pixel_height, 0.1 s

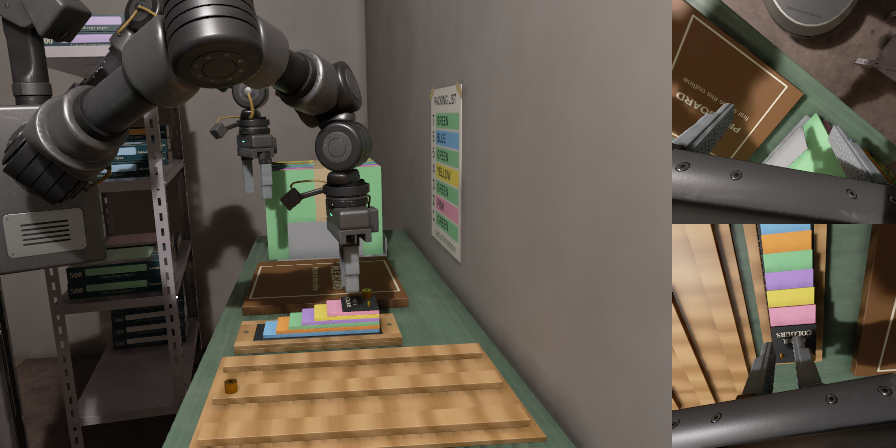R 11 255 804, 0 100 0, -18 0 98, 22. L -177 157 1172, 0 100 0, -45 0 89, 110. Base. Camera 349, -1 20 98, 100 4 0

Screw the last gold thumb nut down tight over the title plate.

R334288092500455500504 L257189192 B500500500
